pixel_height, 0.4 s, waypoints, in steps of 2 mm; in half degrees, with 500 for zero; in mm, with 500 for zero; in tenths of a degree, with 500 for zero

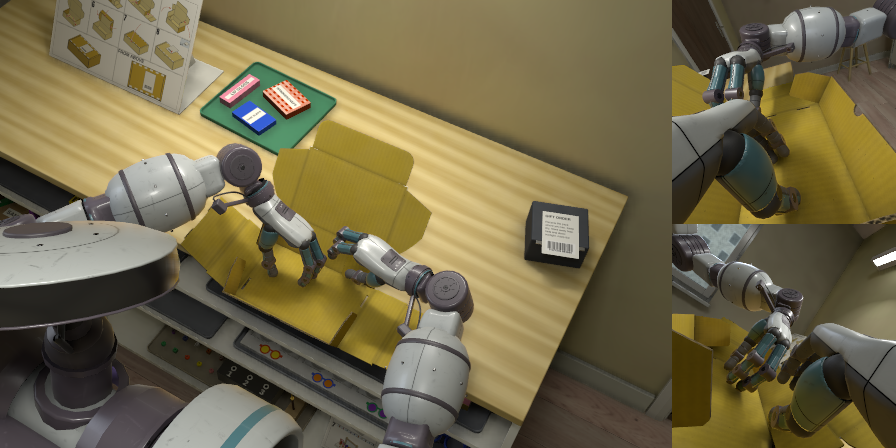R 55 1328 963, -51 74 45, -56 -68 48, 35, tips 22 31 154, 30 86 155, 6 86 154. L -61 1360 958, -2 96 -29, -95 7 29, 47, tips 21 -25 153, 30 -91 154, 6 -92 155. Base. Camera 2206, 2 78 63, 100 -3 0

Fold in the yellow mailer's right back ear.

R344263437500500500502t499499500i500500500m500500500 L287275418499501500502t493501499i500500500m500497501 B500500500
